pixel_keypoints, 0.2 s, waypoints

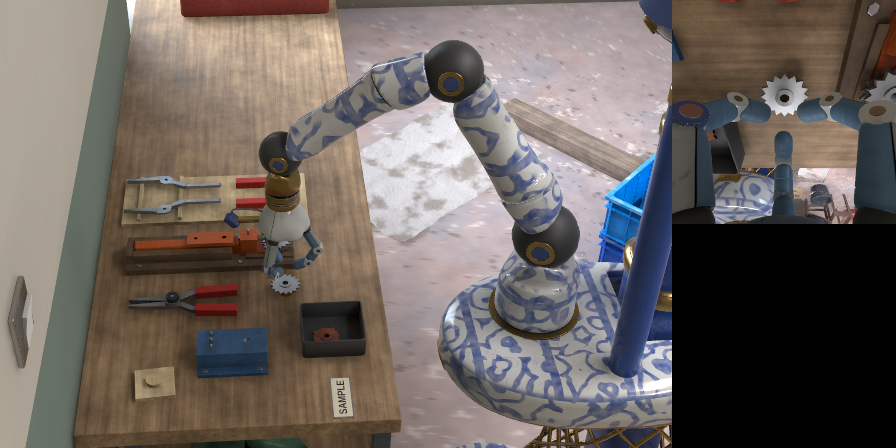R -92 80 2005, 0 79 62, 44 -55 71, 28, tips 0 -22 132, 19 11 133, -19 10 133. Base. Camera 1375, 1 -78 -62

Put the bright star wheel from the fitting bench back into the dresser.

R447511513442600511456575513t500499500i500500500m500500500 B500500500
